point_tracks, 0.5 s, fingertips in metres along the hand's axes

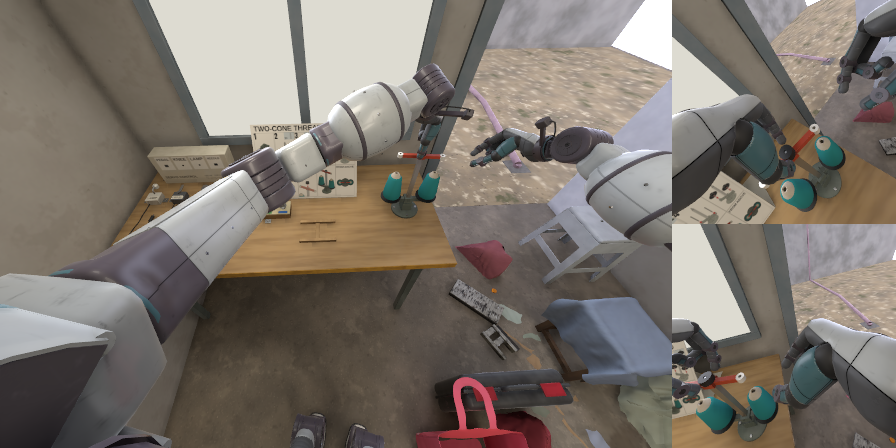R 455 -217 780, -62 27 73, 37 -73 58, 20, tips 21 30 153, 23 86 154, 8 54 93. L 286 -248 796, 1 63 78, -39 72 -58, 19, tips 22 -31 153, 23 -86 155, 9 -55 91. Base. Camera 753, 0 -63 -78
0: (519.5, 136.2, 0.692)
1: (475.5, 159.6, 0.768)
2: (475.8, 152.7, 0.792)
3 thumb: (0.021, 0.030, 0.153)
4 index: (0.023, 0.086, 0.154)
5 middle: (0.008, 0.054, 0.093)
10: (432.8, 112.2, 0.702)
11: (420.5, 151.2, 0.785)
12: (422.6, 144.9, 0.807)
13 thumb: (0.022, -0.031, 0.153)
14 index: (0.023, -0.086, 0.155)
15 middle: (0.009, -0.055, 0.091)
base: (0.000, 0.000, 0.000)

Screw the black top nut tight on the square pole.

0: (519.5, 136.5, 0.693)
1: (475.4, 159.9, 0.769)
2: (475.7, 152.8, 0.792)
3 thumb: (0.022, 0.030, 0.153)
5 middle: (0.008, 0.055, 0.092)
10: (432.5, 112.1, 0.705)
11: (422.6, 151.3, 0.786)
12: (419.3, 144.5, 0.811)
14 index: (0.022, -0.086, 0.155)
15 middle: (0.009, -0.055, 0.093)
